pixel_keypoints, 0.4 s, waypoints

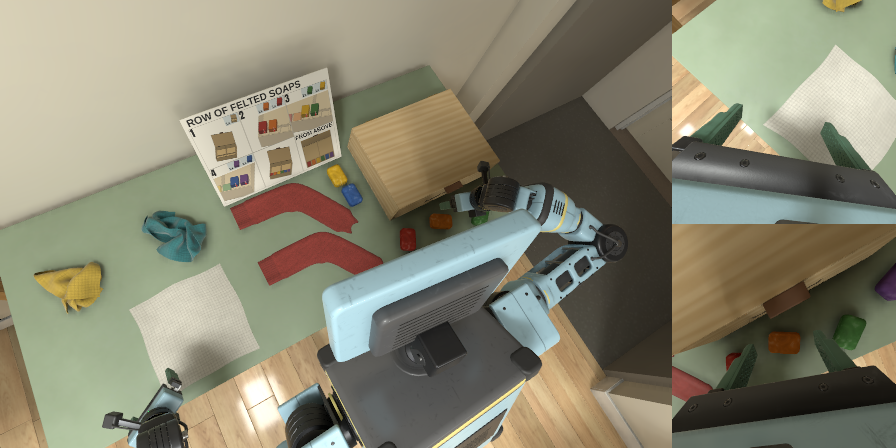R 361 -61 1027, -16 4 99, 97 -17 16, 80. L -428 406 807, -52 0 85, 51 -81 31, 110. Base. Camera 1868, 10 -30 -95

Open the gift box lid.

R651448500609459495636442500 L322793500 B500500500
